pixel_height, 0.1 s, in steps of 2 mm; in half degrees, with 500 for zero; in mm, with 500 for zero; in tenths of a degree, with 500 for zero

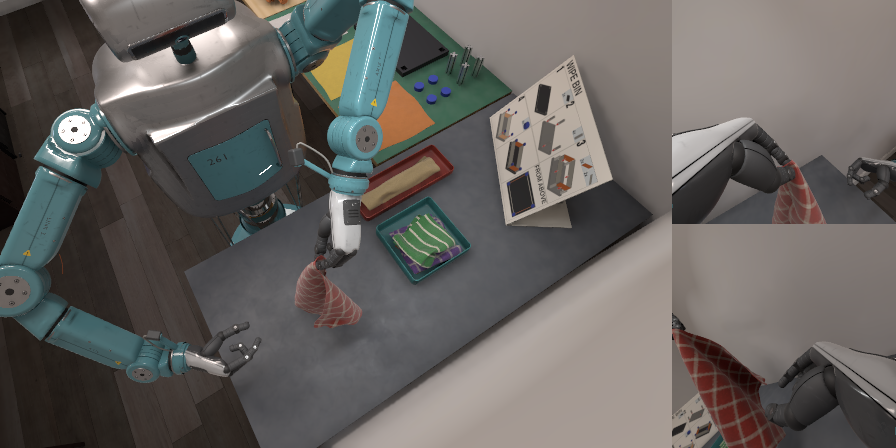R -228 821 133, 74 11 66, 67 0 -74, 16, tips 15 25 124, 15 68 125, 6 43 74. L -58 607 226, -49 84 -25, -39 5 92, 0, tips 14 -44 123, 17 -53 125, 6 -45 63. Base. Camera 1781, -4 90 44, 100 5 0

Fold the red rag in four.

R249334480500500500501t500500500i500500500m500500500 L318259587t504481491i504522489m500501501 B500500500
